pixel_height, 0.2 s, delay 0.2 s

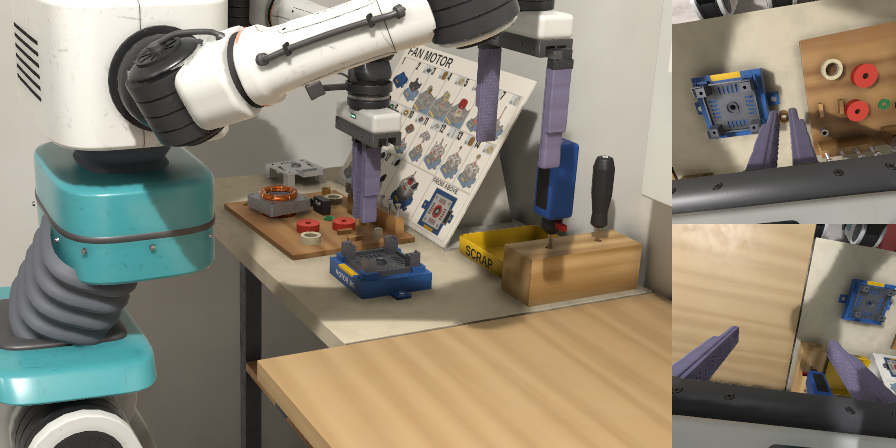R 230 317 1290, 0 100 0, -42 0 91, 128. L 55 495 1560, 0 100 1, -42 -1 91, 15. Base. Camera 575, 1 31 95, 100 -2 0

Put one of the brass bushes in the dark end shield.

R515143257500500500500 L379231074499500500486 B500500500
